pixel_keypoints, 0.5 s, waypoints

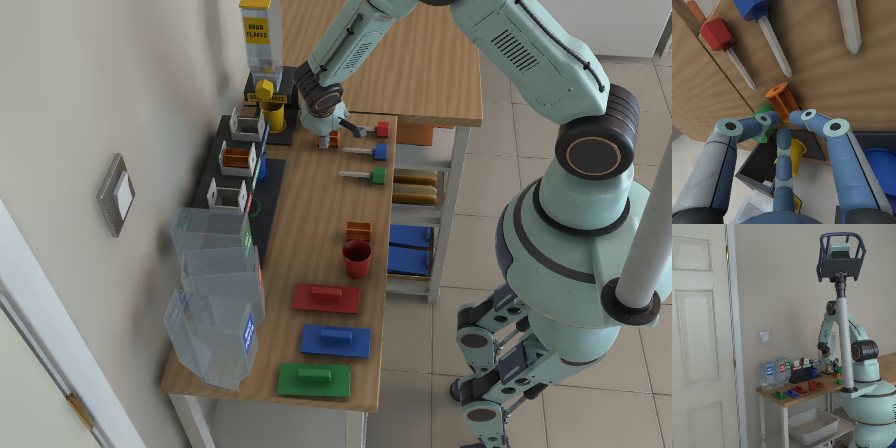R -23 -208 1458, 4 19 98, -89 46 -5, 14, tips 0 -15 147, 13 8 146, -13 8 147. Base. Camera 1878, -1 -64 -76

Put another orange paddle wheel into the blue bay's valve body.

R487339529496361527485369527t500500500i501501500m500500500 B500500500
